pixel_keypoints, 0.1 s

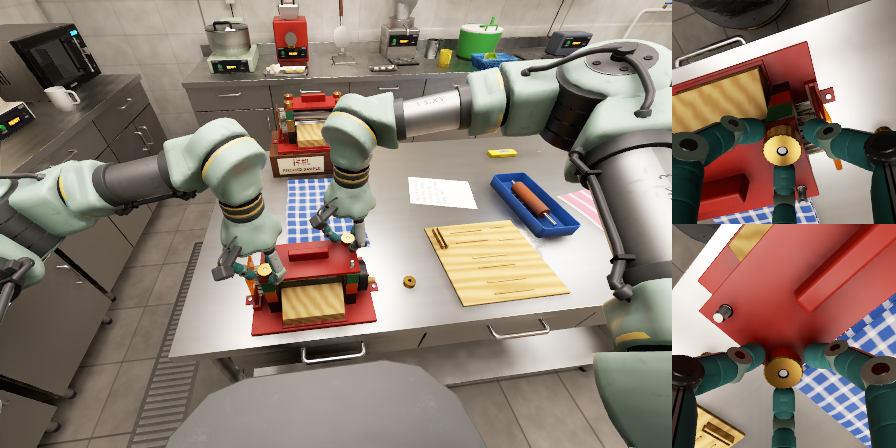R 24 29 559, -1 71 71, -39 -65 65, 34, tips 0 -25 146, 21 13 146, -22 12 146. L -135 86 502, 0 71 70, -94 23 -23, 34, tips 0 25 146, 21 -12 147, -21 -12 146. Base. Head -7 45. Camera 570, 0 -71 -71

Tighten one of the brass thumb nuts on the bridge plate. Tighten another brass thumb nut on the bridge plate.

R513450500516531504505507496t500500500i500500500m500500500 L414499500414574498442560501t500499500i500500500m500500500 B500500500
